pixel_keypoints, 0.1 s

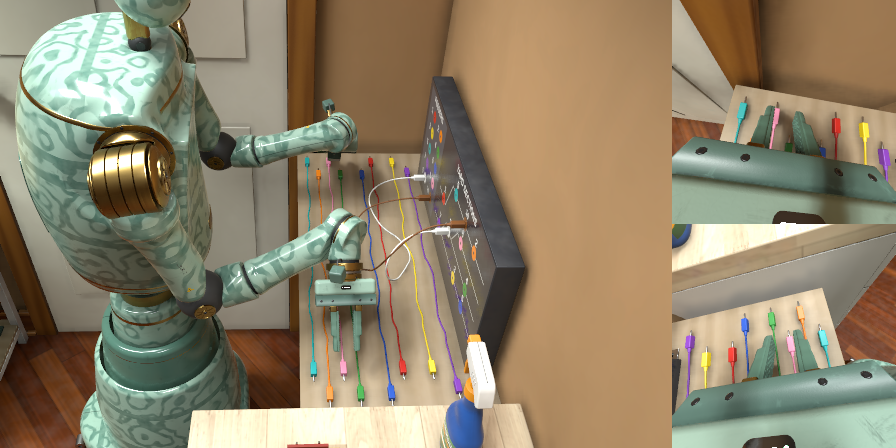R 20 224 1204, 3 100 -5, -100 2 -7, 27. L -8 -196 1692, -5 7 100, 100 4 5, 27. Base. Camera 1026, 4 -75 -66

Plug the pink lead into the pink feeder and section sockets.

R506593507519689506494690507 L495378508502390508484390507 B500500500
